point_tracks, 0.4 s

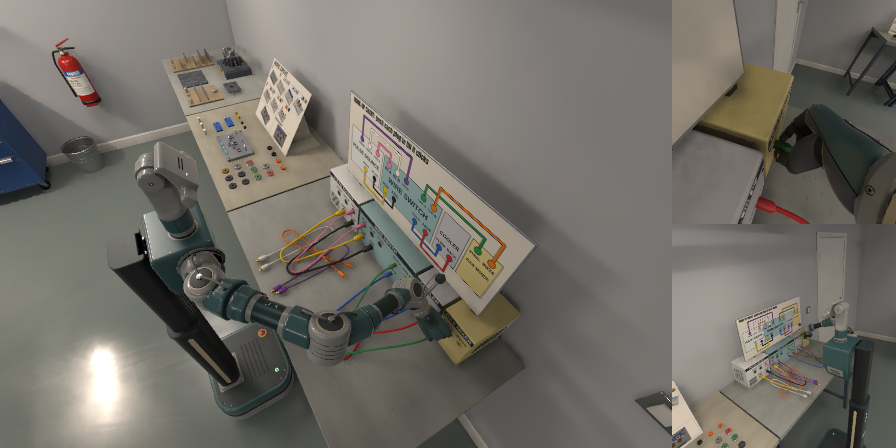R 352 344 1028, 41 42 81, 44 68 -58, 4, tips 15 35 123, 15 64 126, 7 46 62, -10 43 56, -22 42 51. Base. Camera 1979, 1 -65 -76
0: (436.5, 321.3, 0.931)
1: (439.5, 324.2, 1.035)
2: (444.2, 330.6, 1.021)
3: (0.015, 0.035, 0.123)
4: (0.015, 0.064, 0.126)
5: (0.007, 0.046, 0.062)
6: (-0.010, 0.043, 0.056)
7: (-0.022, 0.042, 0.051)
base: (0.000, 0.000, 0.000)

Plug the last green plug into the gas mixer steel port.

0: (433.1, 319.7, 0.916)
1: (435.7, 321.6, 1.022)
2: (442.2, 330.6, 1.003)
3: (0.015, 0.030, 0.123)
4: (0.015, 0.067, 0.125)
5: (0.007, 0.046, 0.064)
6: (-0.010, 0.043, 0.059)
7: (-0.022, 0.042, 0.054)
base: (0.000, 0.000, -0.001)
